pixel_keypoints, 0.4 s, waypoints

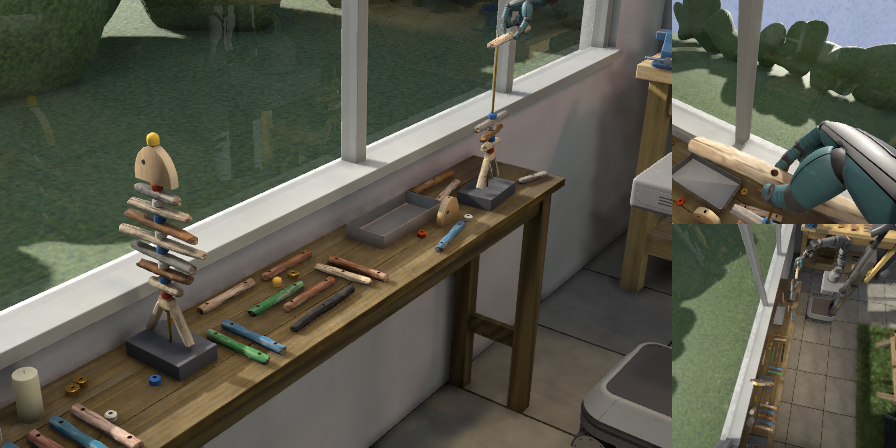R 416 -453 2206, -32 95 -2, -79 -26 55, 10, tips 13 23 104, 13 53 105, 6 38 54. Base. Camera 957, 0 -91 -42

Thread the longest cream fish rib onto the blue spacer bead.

R676139509665204510657203507t501511497i502489497m500500500 B500500500
